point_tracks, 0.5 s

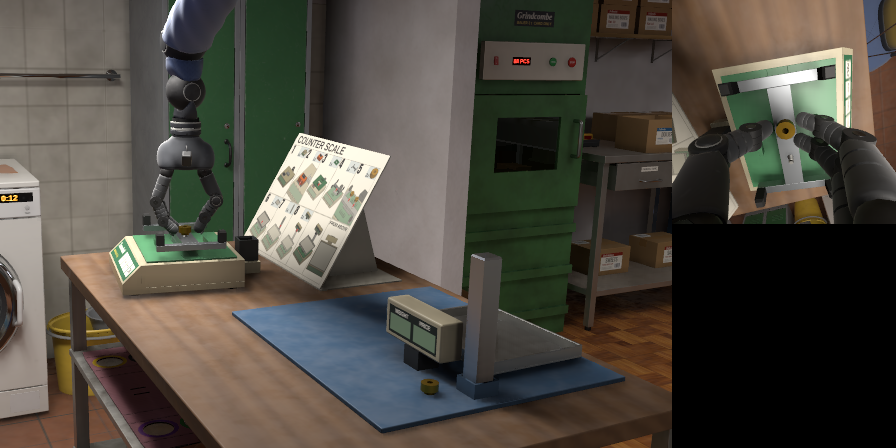R -301 -1 1732, -3 98 21, -99 -1 -13, 28, tips 0 -26 176, 15 25 178, -15 24 178. Base. Camera 493, 3 -98 -21
0: (184.9, 163.0, 1.707)
1: (197.3, 222.4, 1.735)
2: (172.8, 222.3, 1.729)
3: (0.000, -0.026, 0.176)
4: (0.015, 0.025, 0.178)
5: (-0.015, 0.024, 0.178)
base: (0.000, 0.000, 0.000)

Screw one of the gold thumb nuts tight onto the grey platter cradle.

0: (184.5, 162.7, 1.709)
1: (192.3, 220.0, 1.755)
2: (177.2, 224.0, 1.713)
